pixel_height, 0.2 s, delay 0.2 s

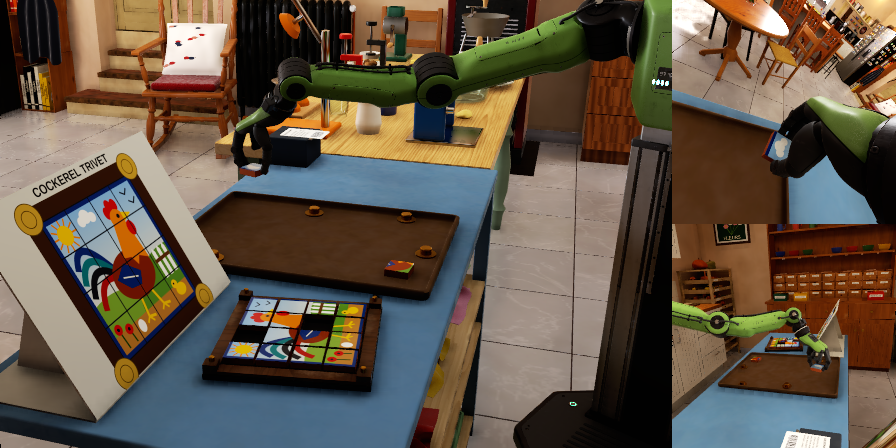R -172 499 1588, 0 100 0, -81 0 58, 40, tips 15 19 124, 24 73 125, 7 73 125, -10 42 56. Base. Camera 605, 0 37 93, 100 -1 0

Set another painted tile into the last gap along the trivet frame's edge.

R252148144500500500486t500512498i499494499m500494498r500499500 B500500500
